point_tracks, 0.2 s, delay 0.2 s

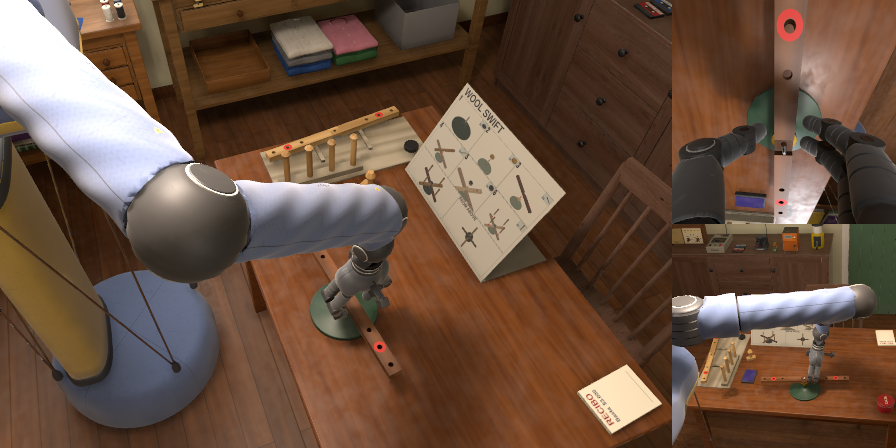R 40 165 1242, -10 51 85, -90 33 -30, 46, tips 0 -35 177, 15 34 178, -15 33 178. Base. Camera 1917, 1 -64 -77
0: (360.9, 275.0, 1.140)
1: (366.5, 293.4, 1.252)
2: (339.8, 304.4, 1.232)
3: (0.000, -0.035, 0.177)
4: (0.015, 0.034, 0.178)
5: (-0.015, 0.033, 0.178)
base: (0.000, 0.000, 0.000)

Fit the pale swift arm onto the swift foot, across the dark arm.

0: (348.8, 232.0, 1.134)
1: (367.4, 253.2, 1.240)
2: (338.9, 263.4, 1.235)
3: (0.000, -0.035, 0.176)
